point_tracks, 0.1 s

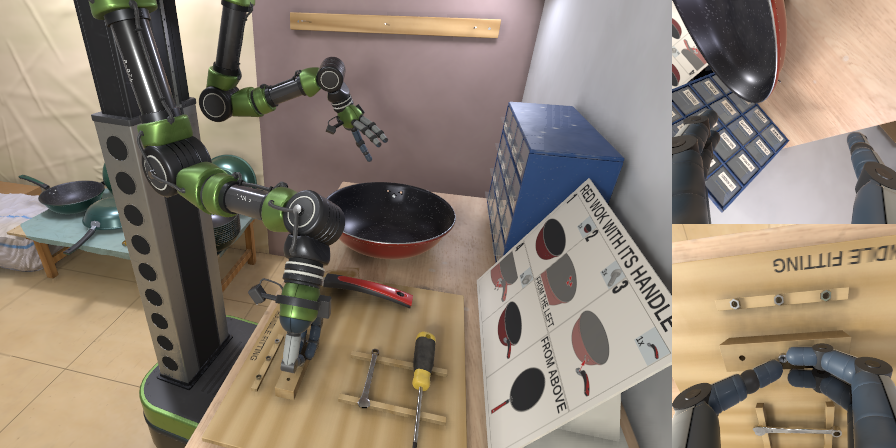R -57 223 684, -3 90 44, 24 -42 88, 3, tips 0 -10 128, 12 11 129, -12 10 129. L 108 -213 1202, 58 81 -4, -14 16 98, 126, tips 0 75 145, 12 -74 147, -12 -74 147. Base. Camera 1439, 2 -87 -49
0: (299.7, 299.8, 0.632)
1: (297.8, 365.4, 0.674)
2: (302.3, 355.3, 0.695)
3: (0.000, -0.010, 0.128)
4: (0.012, 0.011, 0.129)
5: (-0.012, 0.010, 0.129)
10: (348.2, 114.5, 1.207)
11: (367.3, 156.2, 1.273)
12: (379.2, 139.2, 1.131)
13: (0.000, 0.075, 0.145)
14: (0.012, -0.074, 0.147)
15: (-0.012, -0.074, 0.147)
base: (0.000, 0.000, 0.000)

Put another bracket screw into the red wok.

0: (299.7, 299.7, 0.632)
1: (298.1, 364.6, 0.676)
2: (301.9, 355.9, 0.693)
3: (0.000, -0.008, 0.130)
4: (0.012, 0.008, 0.130)
5: (-0.012, 0.007, 0.130)
10: (348.2, 114.5, 1.207)
11: (367.2, 156.2, 1.273)
12: (379.2, 139.2, 1.131)
